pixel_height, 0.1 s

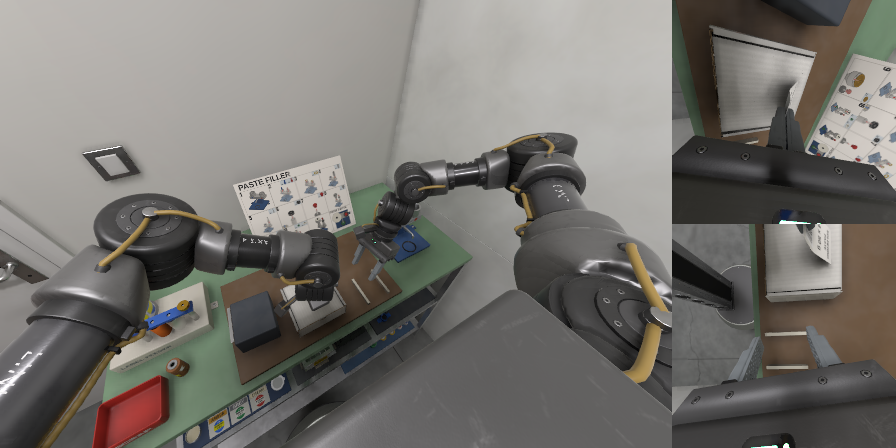R 84 566 377, -33 91 -26, -63 -1 78, 60. L -75 585 326, -15 88 44, -43 -46 78, 0. Base. Camera 712, 0 71 70, 100 0 0

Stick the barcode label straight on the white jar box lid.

R363267145 L311292107494500496501 B500500500
